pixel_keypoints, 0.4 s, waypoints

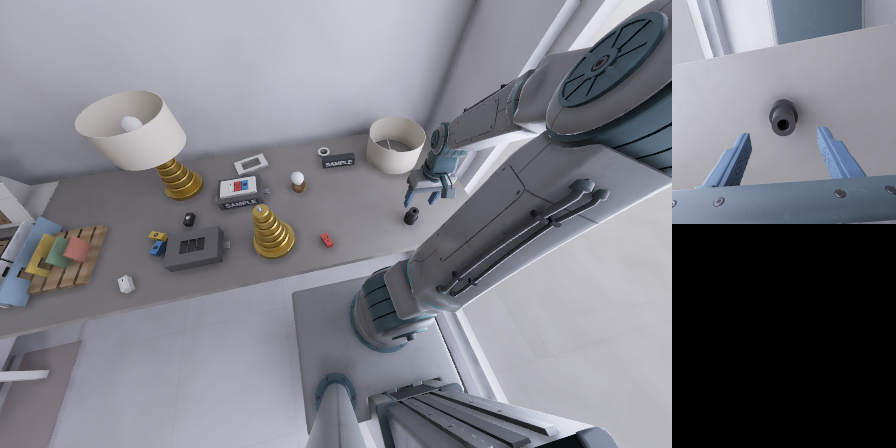R 255 -68 685, -1 53 85, -99 11 -8, 67. Base. Head -12 59. Camera 657, 0 -52 -85

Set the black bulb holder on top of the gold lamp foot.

R585455625585486607561491608 B500500500 E500499
